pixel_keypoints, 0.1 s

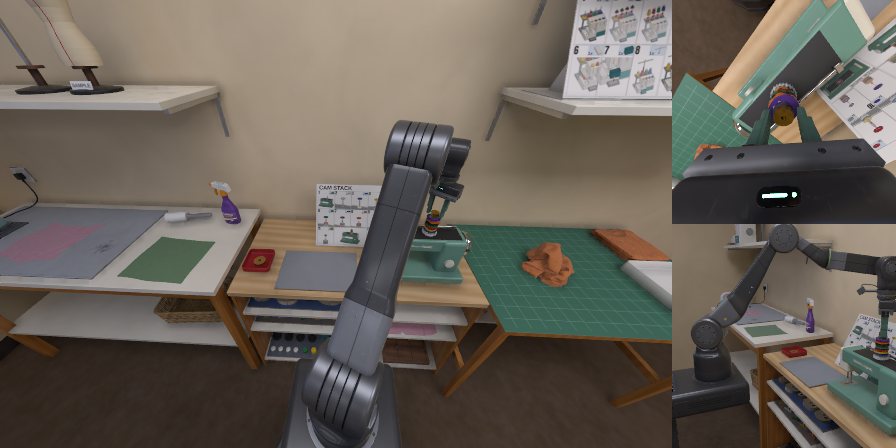R 364 -44 819, 0 79 61, -72 -43 55, 37. Base. Camera 776, 0 -79 -62

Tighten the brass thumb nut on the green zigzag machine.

R608436499600482512595479487 B500500500
